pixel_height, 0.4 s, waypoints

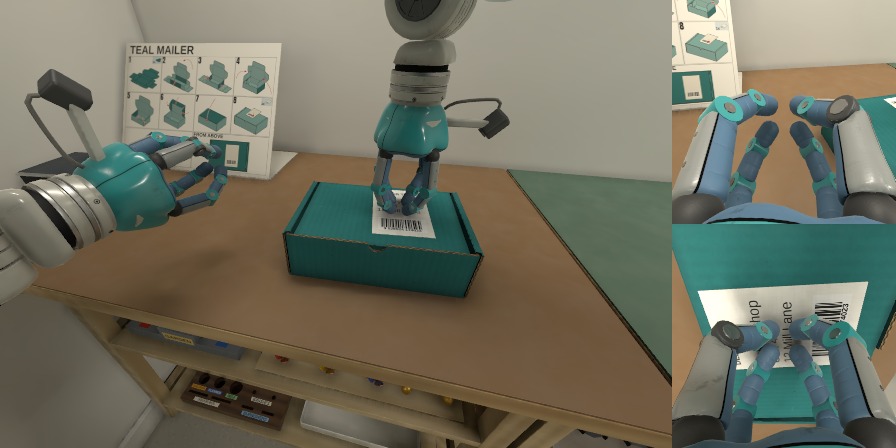R 87 175 310, 0 100 1, -82 0 -57, 16, tips 0 -14 123, 15 0 124, 0 15 123, -15 0 123. L -160 118 312, 42 3 91, 64 -72 -27, 18, tips 0 15 123, 16 0 123, 0 -16 123, -16 0 123. Base. Head 13 34. Camera 258, 0 56 83, 100 0 0

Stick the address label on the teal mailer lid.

R401202093499500500502t500499500i501500500m500500501r499500500 L207161139500500500501t500499500i500500500m500499500r500500500 B500500500
